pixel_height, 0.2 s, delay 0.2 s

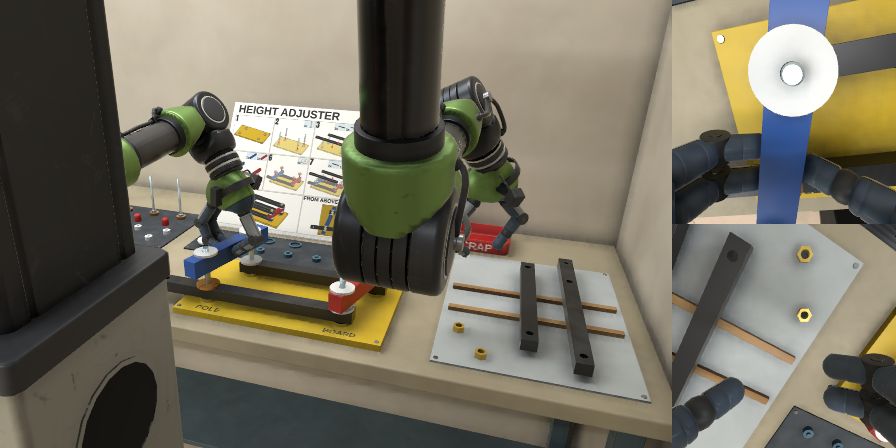R 234 366 803, -3 100 -1, -95 -4 -32, 50, tips 0 -34 131, 12 33 133, -12 33 132. L -181 421 897, -8 100 5, 84 9 -53, 19, tips 0 18 129, 12 -19 130, -12 -19 130. Base. Camera 496, 1 38 93, 100 -2 0

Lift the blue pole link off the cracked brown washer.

R436250136501453499501t500500500i500500500m500500500 L228238101500500500486t500489494i500510495m500509496 B500500500
